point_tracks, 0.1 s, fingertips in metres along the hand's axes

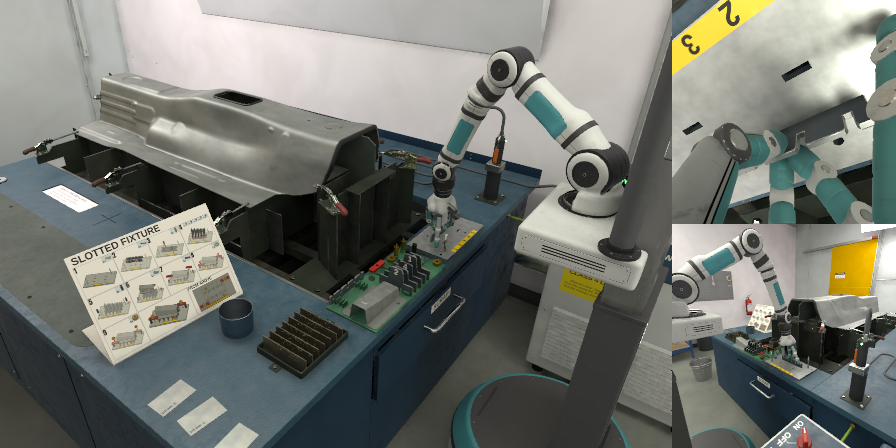R 374 13 1870, 5 79 61, -83 -30 46, 5, tips 0 -10 146, 93 -30 144, 6 9 147, -8 8 148, -95 -31 143. Base. Camera 996, 0 -87 -50
0: (441.0, 199.5, 1.796)
1: (441.8, 227.6, 1.864)
2: (435.4, 225.5, 1.875)
3 thumb: (0.000, -0.010, 0.146)
4 index: (0.093, -0.030, 0.144)
5 middle: (0.006, 0.009, 0.147)
6 ring: (-0.008, 0.008, 0.148)
7 little: (-0.095, -0.031, 0.143)
base: (0.000, 0.000, 0.000)

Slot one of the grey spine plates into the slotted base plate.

0: (441.0, 199.6, 1.796)
1: (441.8, 227.7, 1.864)
2: (435.4, 225.6, 1.876)
3 thumb: (0.000, -0.011, 0.145)
4 index: (0.095, -0.031, 0.143)
5 middle: (0.005, 0.008, 0.147)
6 ring: (-0.008, 0.008, 0.147)
7 little: (-0.097, -0.031, 0.142)
